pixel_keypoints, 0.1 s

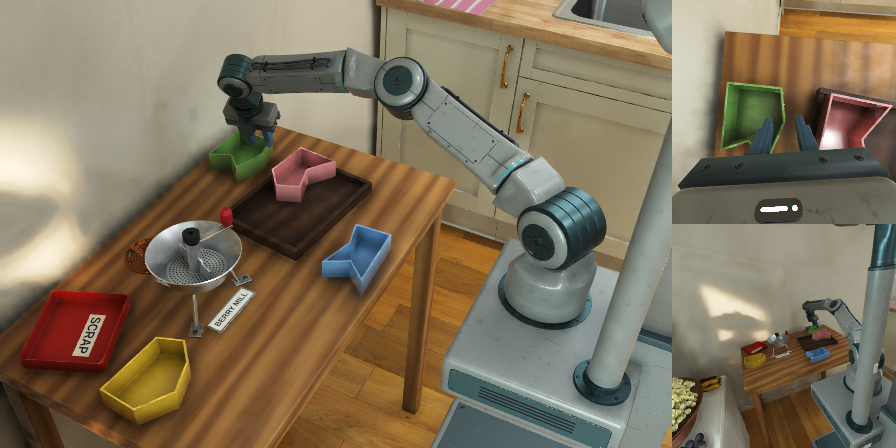R -171 -192 1722, 12 48 87, 95 20 -24, 32. Base. Camera 1051, 0 -76 -65

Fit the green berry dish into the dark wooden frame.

R414328503414372503435378503 B500500500
